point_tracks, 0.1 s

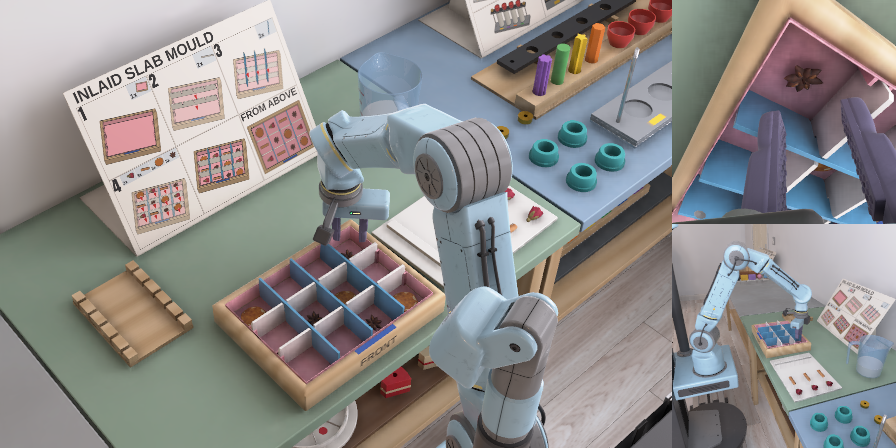R 7 14 1615, 0 70 71, 100 6 -5, 31. Base. Camera 2014, 0 -70 -71
0: (339.8, 178.4, 1.529)
1: (324.1, 230.7, 1.616)
2: (354.8, 232.5, 1.614)
base: (0.000, 0.000, 0.000)

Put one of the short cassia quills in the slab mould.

0: (351.4, 160.7, 1.527)
1: (335.2, 213.1, 1.616)
2: (365.6, 216.8, 1.610)
